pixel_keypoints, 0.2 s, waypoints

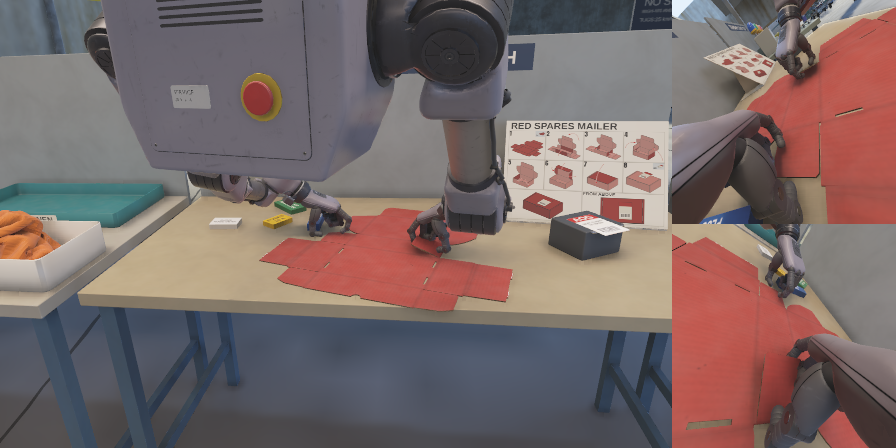R 239 65 1219, 5 93 36, -60 -26 75, 30, tips 16 16 108, 24 77 110, 5 44 74, -11 40 67, -27 37 60. L -11 31 1340, 18 91 38, -98 20 -3, 29, tips 15 -16 108, 24 -77 110, 5 -44 74, -11 -40 66, -27 -37 59. Base. Camera 520, -4 -93 -37

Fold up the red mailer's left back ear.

R593474500599544503586536499t498500502i500497499m500500501r500500500l500500500 L490458498487520497507513498t500500501i500500501m500500500r500500500l500500501 B500500500
